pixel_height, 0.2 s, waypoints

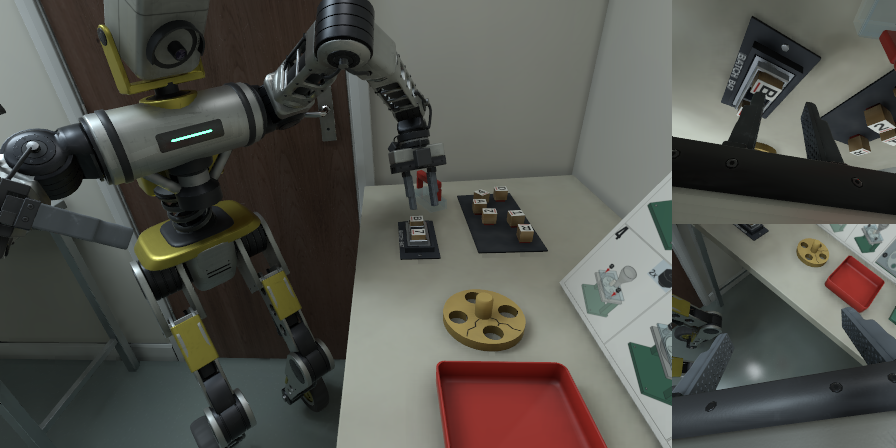R -262 182 343, 72 61 32, 62 -36 -70, 110. L 151 385 741, 8 91 -40, 98 0 19, 38. Camera 452, -5 49 87, 99 11 0

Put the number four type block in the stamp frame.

R111235270500500500500 L428198070500481500500
